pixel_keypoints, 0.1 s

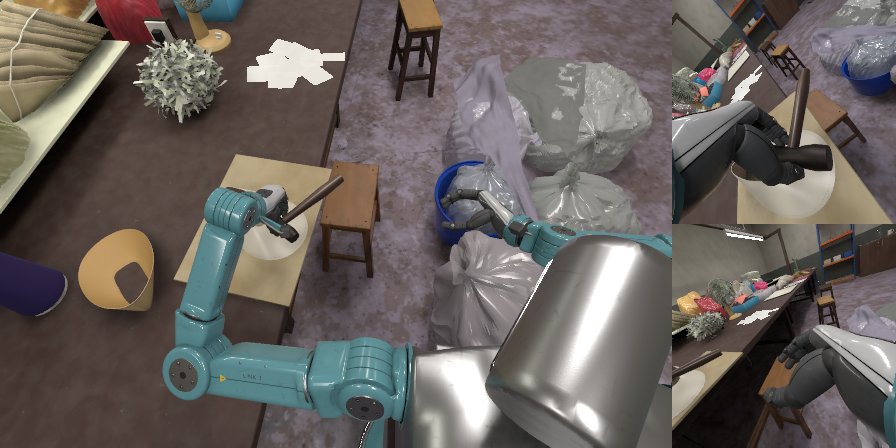R 253 -25 759, -83 15 54, 16 -85 50, 44, tips 15 17 124, 21 76 125, 4 76 125. L -129 -10 779, 8 51 86, -16 86 -49, 36, tips 14 -15 124, 19 -64 125, 5 -67 125. Camera 785, -6 -49 -87

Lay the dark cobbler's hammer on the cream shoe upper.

R687469477626498488627463486t500501500i500500500m500499499 L426442493440498501440476491t500469493i500516494m499514494
